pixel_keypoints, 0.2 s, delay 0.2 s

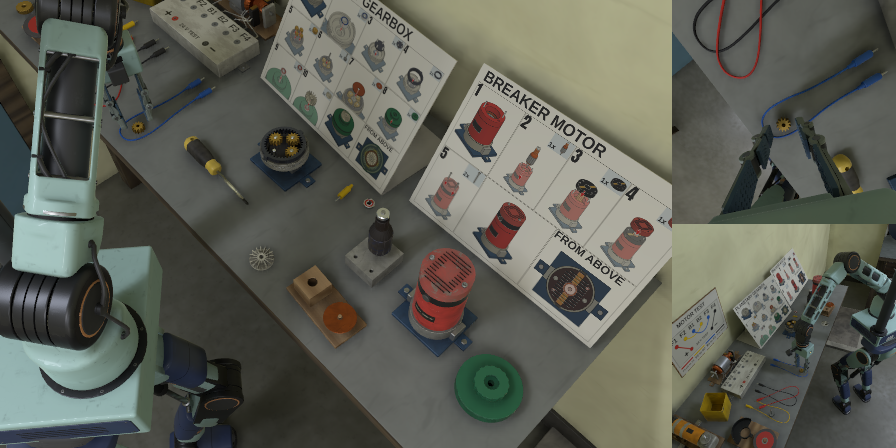R -420 -228 1298, 0 55 84, 90 -37 23, 42. Base. Camera 1005, 0 -55 -84

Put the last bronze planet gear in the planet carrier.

R283279509285346511315338506
